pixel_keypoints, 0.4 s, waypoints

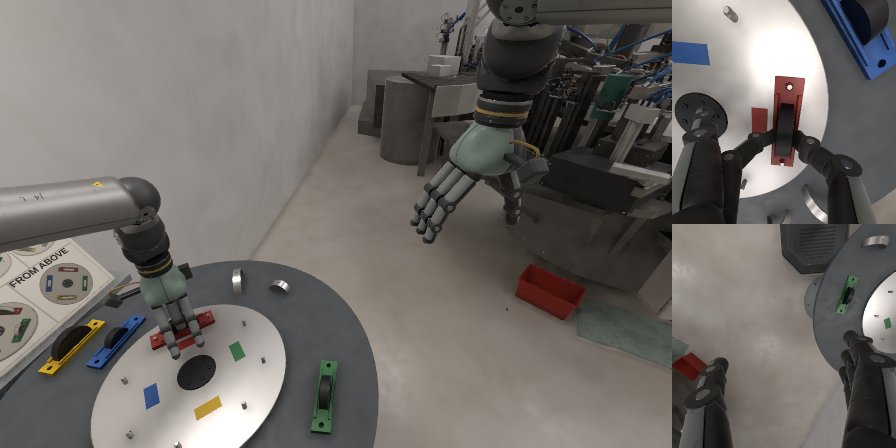R 202 -6 452, 0 84 55, -98 10 -15, 126, tips 0 -75 145, 23 74 147, 0 74 147, -23 74 147. L -343 211 650, 2 85 52, -57 -42 71, 10, tips 0 15 144, 23 -84 143, 0 -12 146, -23 -85 143. Base. Camera 584, 0 -84 -55

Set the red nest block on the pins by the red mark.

R654377499 L327582502344639497345648507t500487495i500497498m500521489r500497498
